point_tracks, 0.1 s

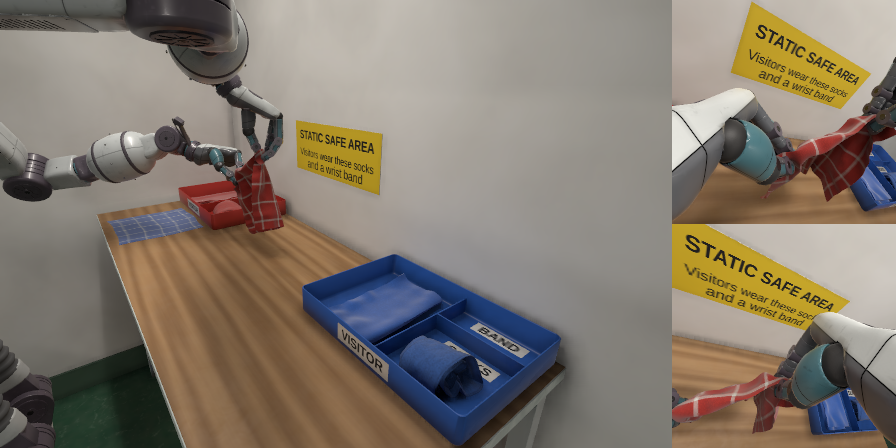R -188 -185 954, -1 93 36, 97 -8 23, 0, tips 21 48 154, 29 64 155, 4 58 153. L -287 -133 1080, 53 73 -44, -79 22 -58, 0, tips 21 -46 154, 32 -62 155, 7 -60 153. Base. Camera 477, 1 -93 -36
0: (260.1, 103.9, 0.911)
1: (259.2, 152.3, 0.951)
2: (266.9, 152.0, 0.956)
3: (0.021, 0.048, 0.154)
4: (0.029, 0.064, 0.155)
5: (0.004, 0.058, 0.153)
10: (222.1, 151.8, 1.132)
11: (234.7, 178.5, 1.074)
12: (241.0, 177.5, 1.086)
13: (0.021, -0.046, 0.154)
14: (0.032, -0.062, 0.155)
15: (0.007, -0.060, 0.153)
base: (0.000, 0.000, 0.000)

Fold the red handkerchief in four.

0: (257.5, 106.3, 0.906)
1: (256.3, 154.9, 0.946)
2: (264.1, 154.5, 0.952)
3: (0.025, 0.080, 0.139)
4: (0.029, 0.039, 0.144)
5: (0.006, 0.050, 0.148)
10: (220.8, 148.8, 1.127)
11: (231.6, 177.6, 1.072)
12: (238.1, 176.7, 1.083)
13: (0.026, -0.081, 0.139)
14: (0.028, -0.039, 0.144)
15: (0.007, -0.052, 0.148)
